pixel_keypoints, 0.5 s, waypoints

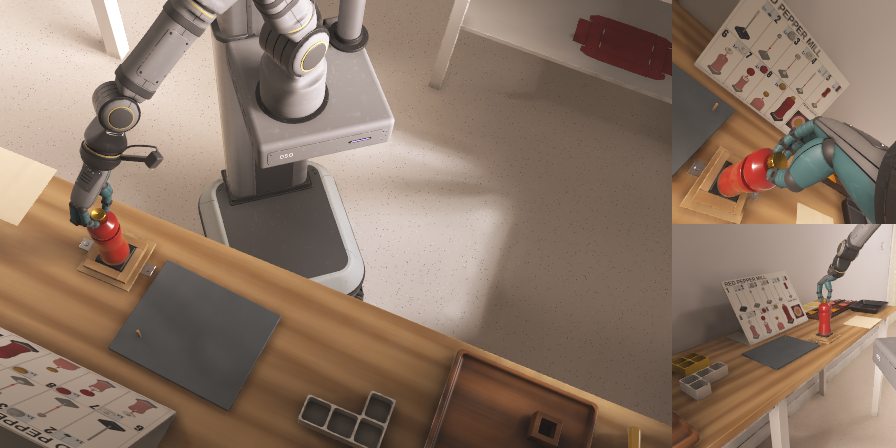R -409 -16 1208, -8 46 89, -60 69 -41, 18, tips 12 24 104, 20 54 105, 5 54 105. Base. Camera 1265, 8 -46 -88

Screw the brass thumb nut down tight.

R247432500270486494256487505t503513496i499495499m500493498 B500500500
